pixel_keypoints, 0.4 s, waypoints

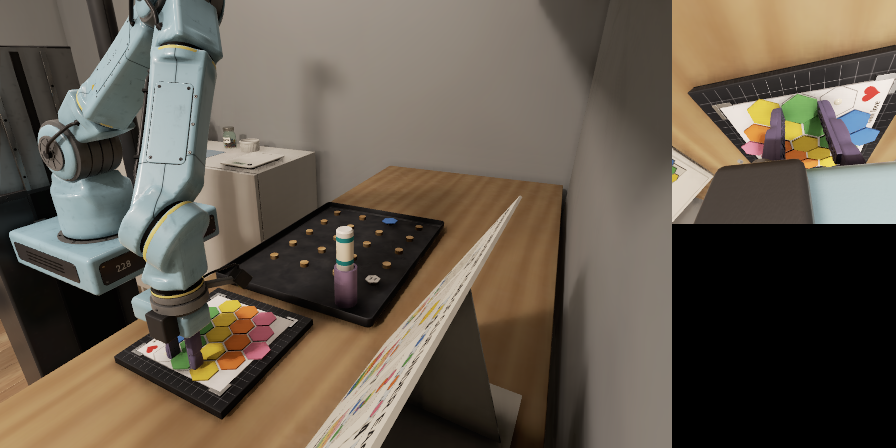R -197 184 540, 2 92 38, -88 -16 45, 34. Base. Camera 1184, -2 -92 -39

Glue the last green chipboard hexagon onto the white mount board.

R342586501375711494339686507 B500500500
